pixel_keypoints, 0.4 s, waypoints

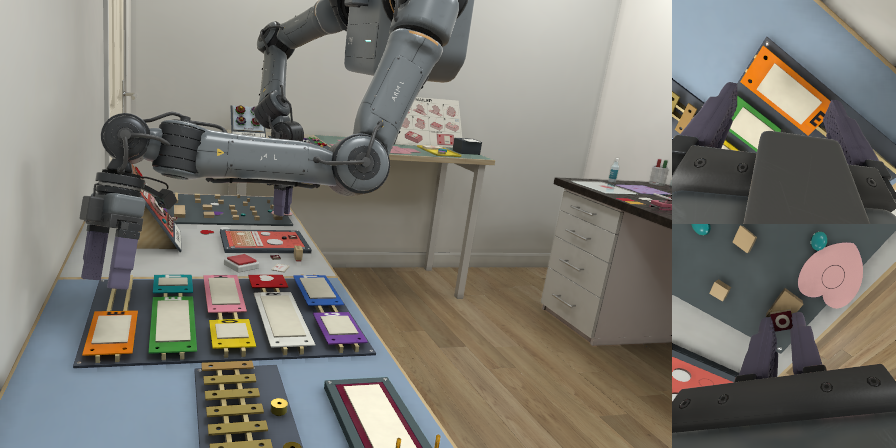R -149 -38 1630, -10 96 27, 48 -20 86, 19. L -346 78 885, -14 99 -5, -67 -6 74, 94. Base. Camera 1276, 10 -96 -27

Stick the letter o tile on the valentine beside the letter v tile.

R452403478445470481451467475 L283458500 B500500500
